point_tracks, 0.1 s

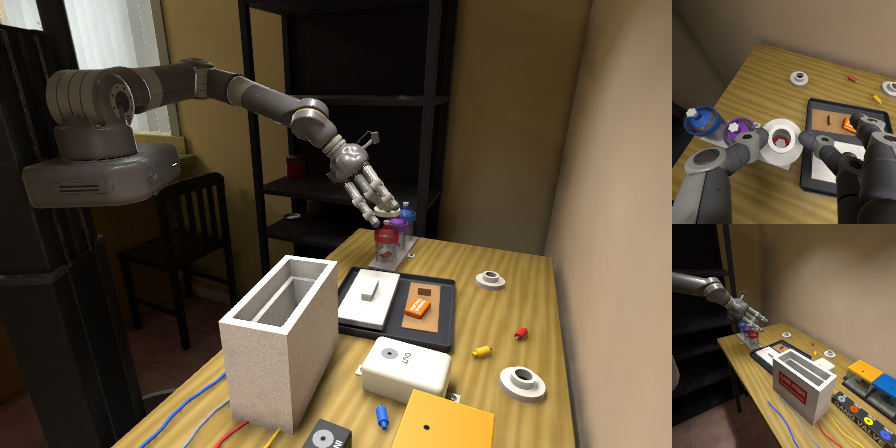R 125 -58 987, 68 72 13, -17 32 -93, 39, tips 0 -32 176, 30 94 176, 0 30 178, -30 95 176. Base. Camera 478, -1 -94 -35
0: (352.1, 165.9, 0.972)
1: (384.4, 197.4, 1.015)
2: (383.2, 203.6, 0.960)
3: (0.000, -0.032, 0.176)
4: (0.030, 0.094, 0.176)
5: (0.000, 0.030, 0.178)
6: (-0.030, 0.095, 0.176)
base: (0.000, 0.000, 0.000)

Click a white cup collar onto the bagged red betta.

0: (352.8, 168.9, 0.977)
1: (384.9, 200.7, 1.013)
2: (384.1, 205.5, 0.971)
3: (0.000, -0.025, 0.174)
5: (0.000, 0.016, 0.174)
